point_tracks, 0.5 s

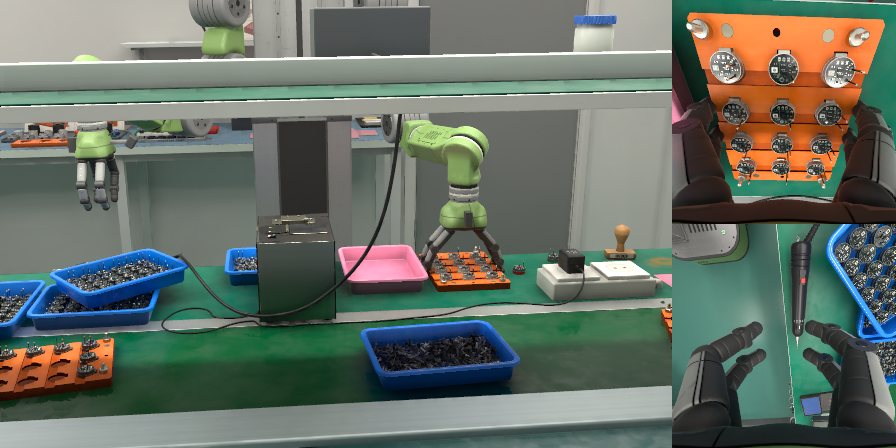R -495 -51 1548, 3 96 28, 1 28 -96, 47, tips 18 -31 146, 18 31 146, -18 31 146, -18 -31 146. L 263 93 1542, 2 96 27, 100 -4 8, 126, tips 18 78 143, 18 -79 143, -18 -79 143, -18 78 143. Base. Camera 525, -1 -96 -27
0: (93.5, 142.6, 1.514)
1: (104.9, 195.2, 1.579)
2: (95.5, 202.9, 1.516)
3: (0.018, -0.031, 0.146)
4: (0.018, 0.031, 0.146)
5: (-0.018, 0.031, 0.146)
6: (-0.018, -0.031, 0.146)
10: (462.1, 212.3, 1.509)
11: (494.4, 266.0, 1.547)
12: (426.0, 269.0, 1.536)
13: (0.018, 0.078, 0.143)
14: (0.018, -0.079, 0.143)
15: (-0.018, -0.079, 0.143)
16: (-0.018, 0.078, 0.143)
base: (0.000, 0.000, 0.000)

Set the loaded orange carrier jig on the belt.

0: (93.7, 142.5, 1.514)
1: (105.2, 195.1, 1.579)
2: (95.8, 202.9, 1.515)
3: (0.018, -0.032, 0.147)
4: (0.018, 0.032, 0.146)
6: (-0.018, -0.032, 0.146)
10: (463.3, 198.8, 1.504)
11: (495.6, 253.0, 1.542)
12: (426.9, 255.9, 1.531)
13: (0.018, 0.063, 0.148)
14: (0.018, -0.053, 0.150)
15: (-0.018, -0.052, 0.150)
16: (-0.018, 0.052, 0.151)
